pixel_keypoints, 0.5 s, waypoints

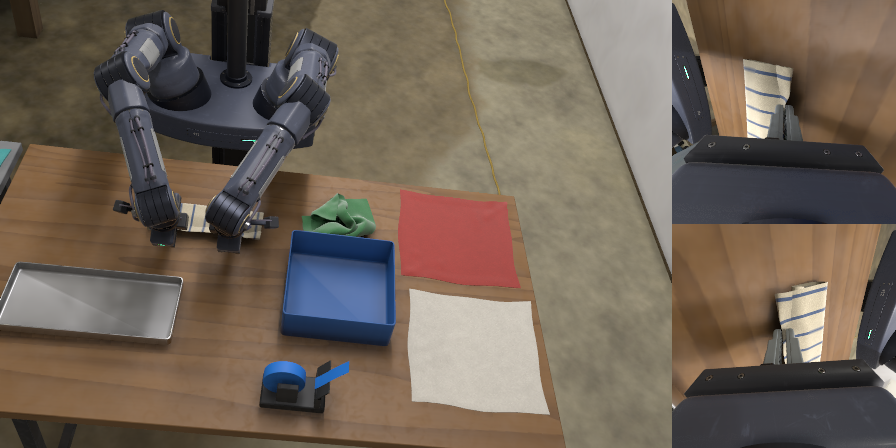R -369 9 1608, -9 19 98, 9 -98 20, 6. L -232 23 1618, -9 19 98, -9 98 -20, 2. Base. Camera 1248, 12 -68 -73

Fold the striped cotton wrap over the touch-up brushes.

R329489499335518498337492500 L395498500396527498398501501 B500500500
